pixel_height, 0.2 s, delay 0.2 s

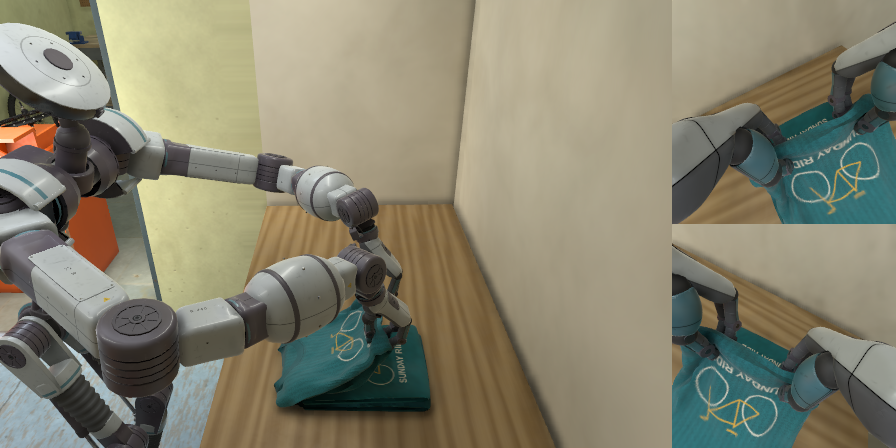R 82 822 937, -31 93 18, 95 30 5, 5, tips 18 48 152, 31 72 154, 6 75 154. L 83 824 1081, -32 93 -18, -95 -32 6, 2, tips 25 -49 152, 31 -73 154, 6 -71 154. Base. Camera 994, -1 48 88, 100 1 0

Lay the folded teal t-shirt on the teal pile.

R387345144500501508495t507526489i498482493m501489495 L382308142500500508498t500476490i498519492m500508496 B500500500
